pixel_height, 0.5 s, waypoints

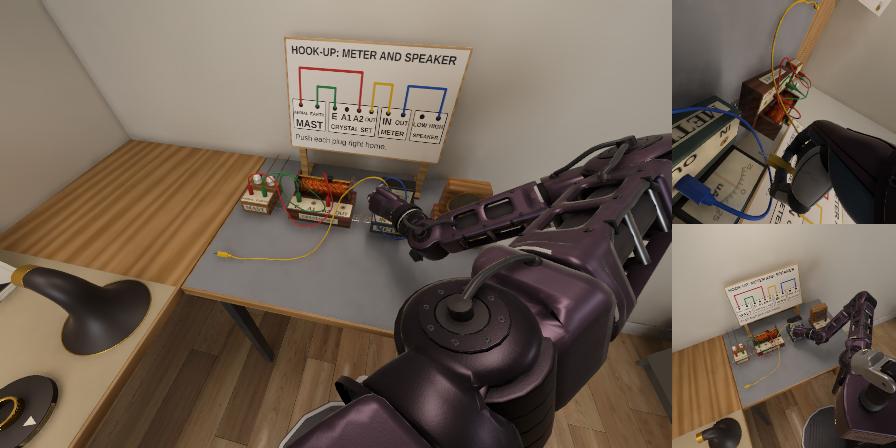R 121 436 478, 26 26 93, -96 0 27, 1, tips 15 29 90, 15 48 91, 5 37 53, -9 36 47, -18 35 43. Base. Head -46 49. Camera 559, 0 75 66, 100 0 0

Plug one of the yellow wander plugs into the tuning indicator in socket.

R385191115500501500499t502506498i501495498m500500500r500500500l500500500 B500500500
